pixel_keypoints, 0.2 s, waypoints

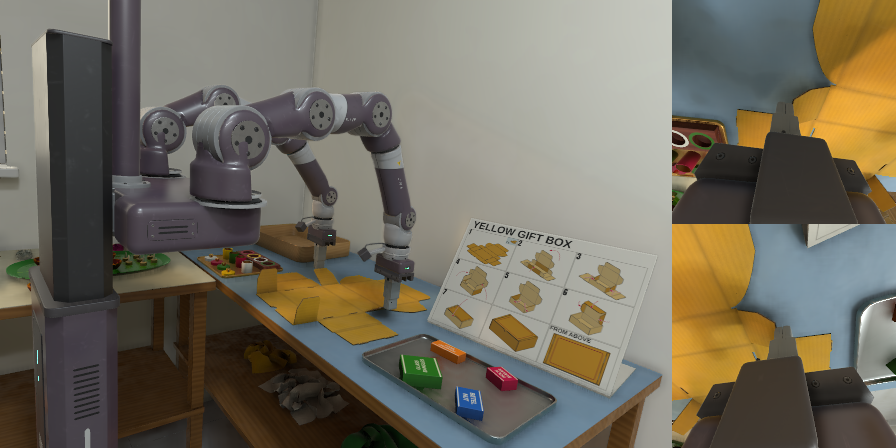R 137 202 1111, -8 98 18, 55 19 -82, 0. L -54 130 1398, -8 98 20, 55 21 -81, 0. Base. Camera 435, 9 -98 -18

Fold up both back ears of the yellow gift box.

R560572496551636500558642494 L482520512482576509478572514 B500500500
